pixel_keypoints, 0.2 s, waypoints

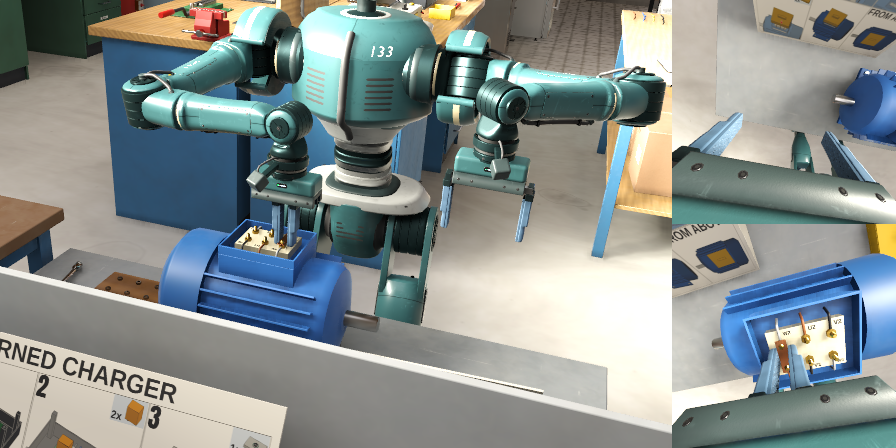R -88 23 1318, -6 90 43, -95 -19 26, 13. L 237 3 1226, -6 90 44, -95 -19 26, 110. Base. Camera 850, 5 -90 -44

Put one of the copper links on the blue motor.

R451424500462523499436516502 L655398500 B500500500
